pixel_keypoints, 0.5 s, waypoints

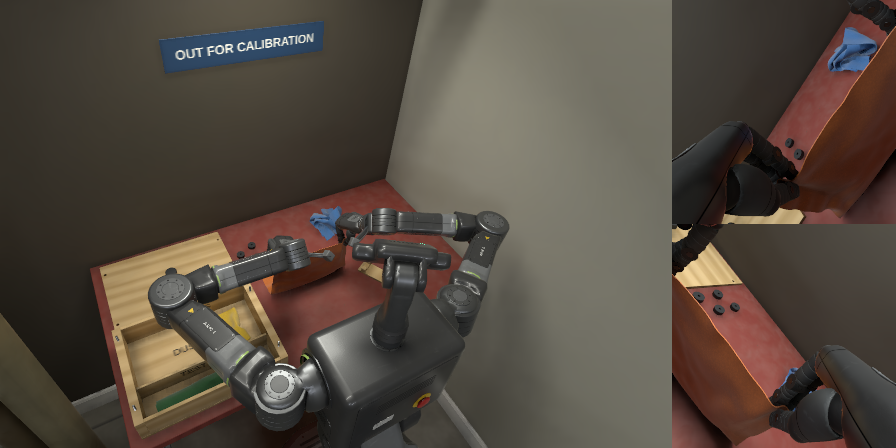R 24 53 1391, -13 59 80, -72 -61 33, 0, tips 14 38 126, 24 49 125, 6 50 127, -10 43 56, -22 41 51. L -163 115 1305, -29 61 74, 15 79 -60, 0, tips 17 -41 125, 25 -51 126, 5 -47 126, -10 -43 56, -22 -42 51. Base. Camera 2026, 9 -71 -69

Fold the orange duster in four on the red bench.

R516513503513548503508542503t503520493i498494497m500490494r500500500l500500500 L458546502450583503449574503t500483493i497508497m500508496r499500500l501500500 B500500500
